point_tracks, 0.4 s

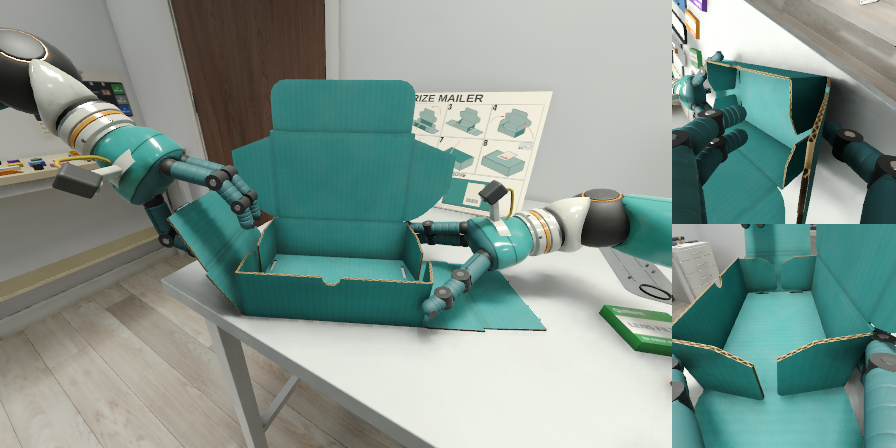R 106 51 355, -95 25 19, 5 -47 88, 126, tips 0 -92 136, 12 78 146, -12 70 148. L -134 12 303, 69 67 27, -72 60 36, 65, tips 0 42 145, 12 -40 146, -12 -40 146. Base. Head -3 27. Camera 251, 0 -89 -45
0: (498.3, 238.8, 0.332)
1: (421.8, 295.0, 0.290)
2: (399.7, 232.8, 0.419)
3: (0.000, -0.092, 0.136)
4: (0.012, 0.078, 0.146)
5: (-0.012, 0.070, 0.148)
10: (137.3, 161.2, 0.270)
11: (207.8, 252.0, 0.318)
12: (246.4, 212.1, 0.288)
13: (0.000, 0.042, 0.145)
14: (0.012, -0.040, 0.146)
15: (-0.012, -0.040, 0.146)
base: (0.000, 0.000, 0.000)
head: (-0.052, 0.471)

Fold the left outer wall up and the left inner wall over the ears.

0: (497.6, 239.1, 0.332)
1: (420.7, 295.2, 0.290)
2: (399.2, 232.9, 0.419)
3: (0.000, -0.089, 0.139)
4: (0.012, 0.074, 0.148)
10: (153.9, 153.4, 0.264)
11: (231.6, 242.9, 0.308)
12: (266.9, 197.2, 0.277)
13: (0.000, 0.039, 0.145)
